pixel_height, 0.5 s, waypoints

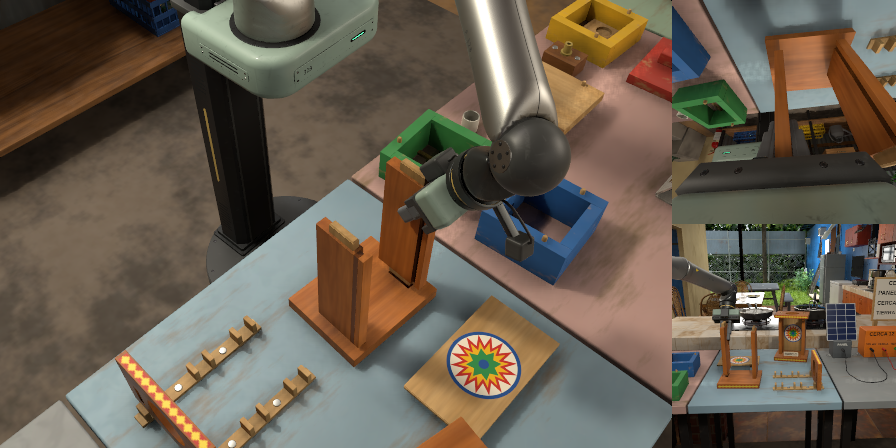R 104 646 553, -39 82 41, -72 0 -69, 16. Camera 831, 0 78 63, 100 0 0

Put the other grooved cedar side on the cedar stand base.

R413212174500500500484
